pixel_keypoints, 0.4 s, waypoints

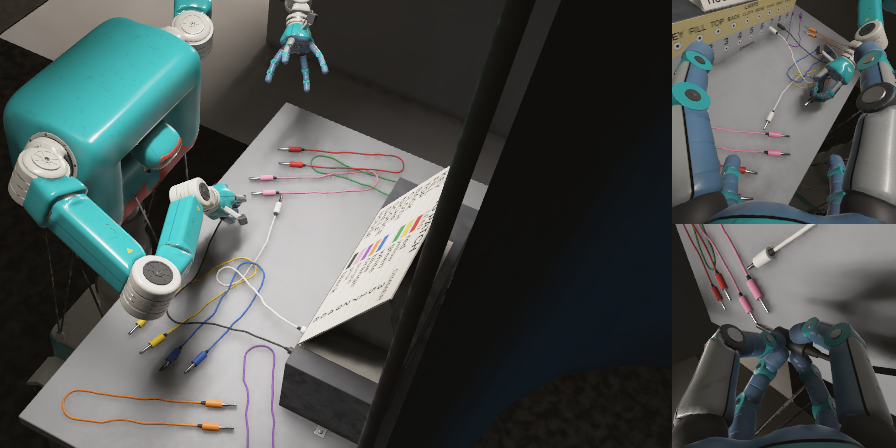R -246 -47 1916, 31 6 95, -92 25 29, 11, tips 0 -8 118, 15 0 121, 0 16 122, -4 0 116. L -96 -363 1937, -1 95 -31, -32 -30 -90, 126, tips 0 73 123, 73 0 123, 0 -73 123, -73 0 123. Base. Camera 1513, 13 -66 -74

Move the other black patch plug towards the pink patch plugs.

R364484524388486525382489523t500505497i479500487m500478487r507500495 L461211500449254500470296500 B500500500
